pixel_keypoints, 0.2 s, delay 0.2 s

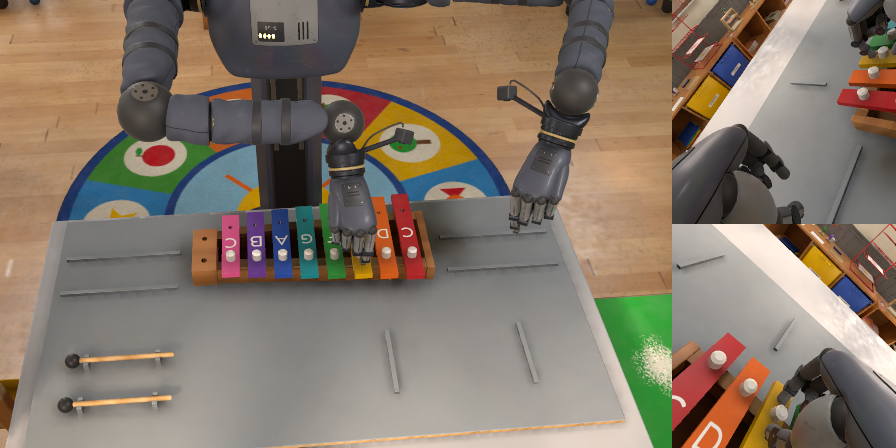R 42 45 1409, -1 71 70, 18 69 -70, 12, tips 15 28 124, 16 66 125, 7 44 66, -10 40 58, -22 41 52. L 307 -10 1376, -1 70 71, 49 -62 62, 14, tips 15 -27 124, 15 -68 126, 6 -43 74, -10 -40 66, -22 -39 59. Camera 1104, 1 -71 -71

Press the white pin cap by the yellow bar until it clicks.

R528460481522521486526546485t500500500i499501500m500499507r500500505l502497506 L695408500t500500500i500500500m500500500r500500500l500500499
